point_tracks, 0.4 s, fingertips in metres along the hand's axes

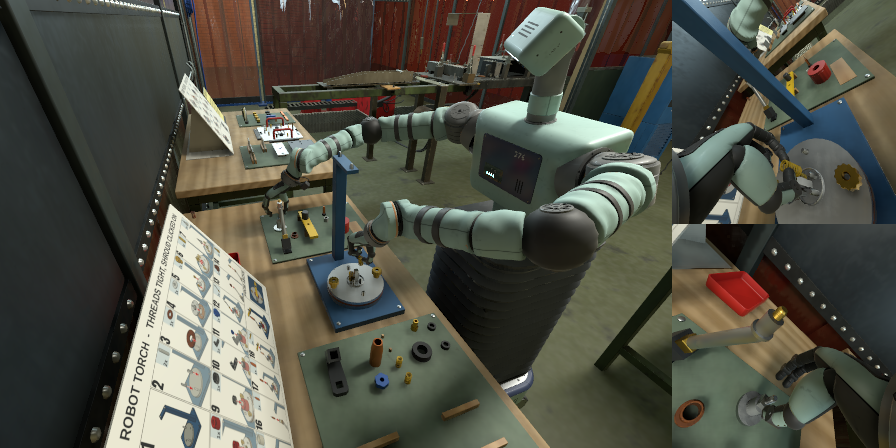R -202 -40 1068, -1 84 55, -98 9 -15, 34, tips 12 16 104, 20 62 105, 5 62 105. L 61 97 813, -1 84 54, 76 36 -54, 3, tips 15 -27 90, 17 -48 92, 6 -37 53. Base. Camera 624, 1 -84 -55
0: (272.7, 179.4, 1.003)
1: (284.2, 210.6, 1.073)
2: (268.4, 212.0, 1.064)
3 thumb: (0.012, 0.016, 0.104)
4 index: (0.020, 0.062, 0.105)
5 middle: (0.005, 0.062, 0.105)
10: (360.6, 221.3, 0.748)
11: (361.7, 261.8, 0.807)
12: (354.8, 258.1, 0.819)
13 thumb: (0.015, -0.027, 0.090)
14 index: (0.017, -0.048, 0.092)
15 middle: (0.006, -0.037, 0.053)
base: (0.000, 0.000, 0.000)

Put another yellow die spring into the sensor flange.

0: (272.7, 179.4, 1.003)
1: (284.2, 210.6, 1.072)
2: (268.4, 212.0, 1.064)
3 thumb: (0.012, 0.015, 0.105)
4 index: (0.021, 0.062, 0.105)
5 middle: (0.005, 0.063, 0.105)
10: (360.0, 222.1, 0.754)
11: (360.6, 261.9, 0.815)
12: (354.5, 258.6, 0.825)
13 thumb: (0.015, -0.034, 0.087)
14 index: (0.017, -0.041, 0.087)
